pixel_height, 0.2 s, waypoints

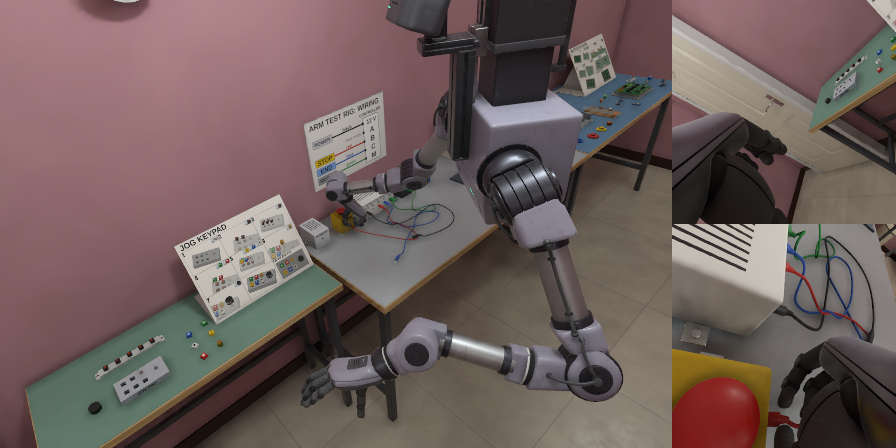R -58 1032 1420, -29 94 -18, 94 32 15, 5, tips 14 32 108, 22 61 110, 5 44 72, -11 40 64, -27 38 58. L -102 803 501, -42 86 -28, 90 37 -24, 96, tips 15 12 123, 26 -105 124, 5 -106 125, -16 -106 122, -40 -102 103. Base. Camera 1067, -7 58 81, 99 12 0

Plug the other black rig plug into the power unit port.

R352227035500500500499t502501500i500499500m500499502r500501502l500499501 L334401263
